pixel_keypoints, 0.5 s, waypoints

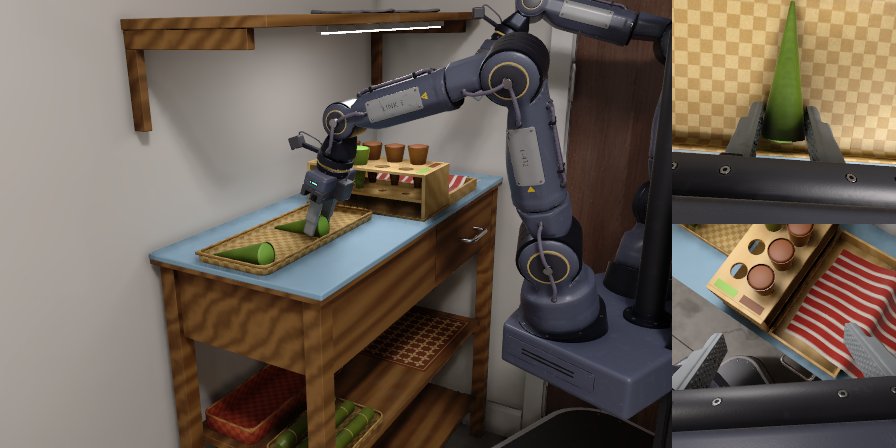R 298 -296 1434, -57 80 18, -11 -30 95, 110. L -37 3 1260, -25 86 45, 53 -26 80, 38. Base. Camera 412, -2 -95 -30

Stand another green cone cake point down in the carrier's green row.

R664233500 L485405499485484496472496499 B500500500
